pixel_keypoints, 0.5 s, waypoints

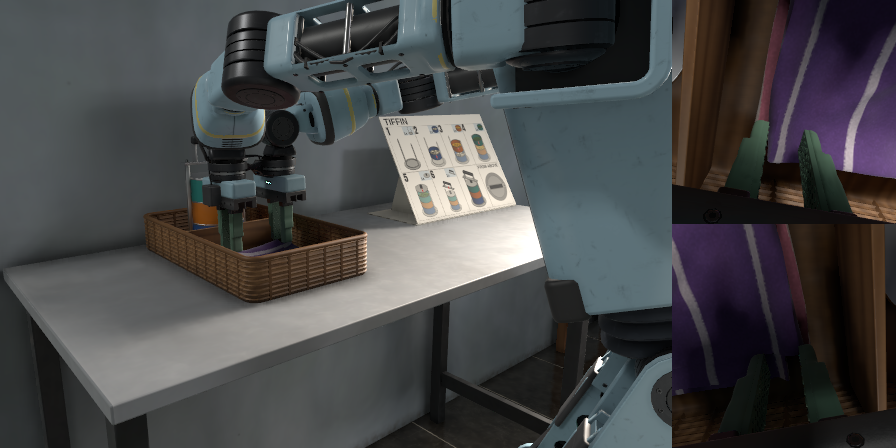R -108 21 1070, 2 97 23, -65 -16 74, 25. L -193 37 998, 1 98 22, 65 16 -74, 25. Base. Camera 304, 0 -98 -22

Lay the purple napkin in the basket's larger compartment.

R448357471457454472444450472 L392361462403464463389460464 B500500500
